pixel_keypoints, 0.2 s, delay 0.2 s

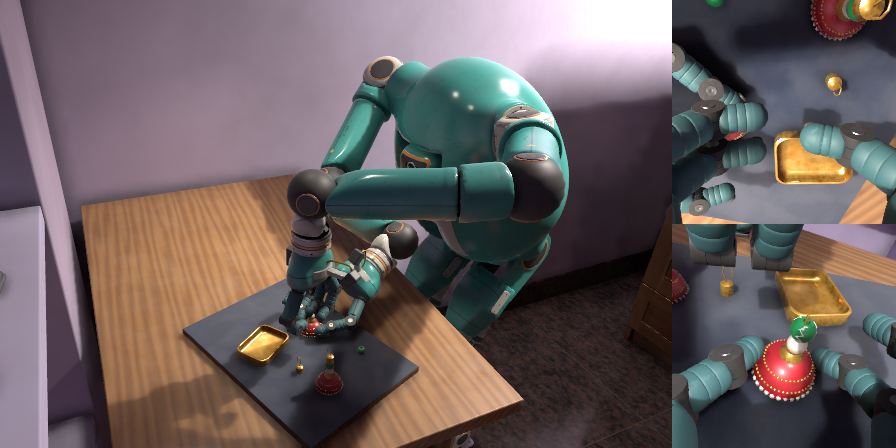R -39 170 974, -69 59 -42, -72 -53 44, 45, tips 0 -21 145, 12 57 147, -12 25 147. L -44 162 906, -4 87 49, -55 39 -74, 18, tips 0 18 129, 12 -17 130, -12 -18 131. Base. Camera 663, 4 -87 -49

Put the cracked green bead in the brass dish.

R523579500487657504467631497t500503499i500500500m500494499 L481540551471635552486623543t500501500i500500500m500500500
